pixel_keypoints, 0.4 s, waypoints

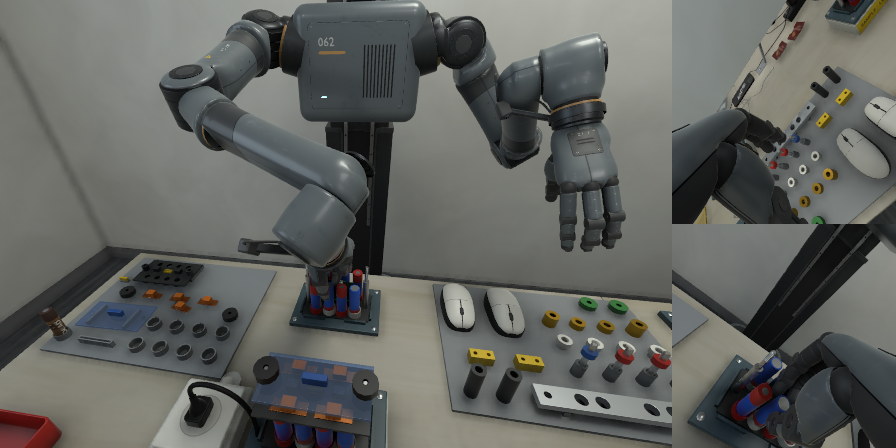R -15 109 532, 3 84 55, 21 -54 81, 17, tips 16 30 124, 25 64 125, 6 63 124, -14 43 56. L 360 -12 474, 30 76 58, 21 -64 74, 96, tips 17 13 122, 29 -106 123, 6 -107 125, -18 -107 121. Base. Camera 1190, -2 -85 -52

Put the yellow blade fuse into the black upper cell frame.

R487493481487592478493567488t500500500i500500500m500502501r500497506 L737385500 B500500500
